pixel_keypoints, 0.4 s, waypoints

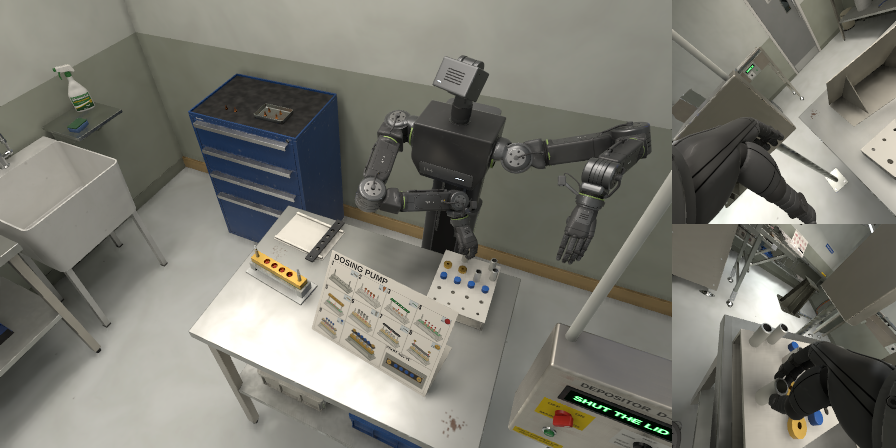R 461 100 1531, 5 69 73, 38 66 -65, 15, tips 13 26 104, 20 55 106, 6 54 105, -8 34 53, -17 33 48. L 604 55 1144, 5 69 72, 50 -65 58, 81, tips 13 10 103, 18 -89 104, 3 -90 105, -11 -90 102, -24 -88 86. Base. Camera 2197, -5 -69 -72

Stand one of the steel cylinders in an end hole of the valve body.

R626497486618529484621536490t502513496i499493498m500493498r500500498l500500498 L742482500730511500722549500 B500499500
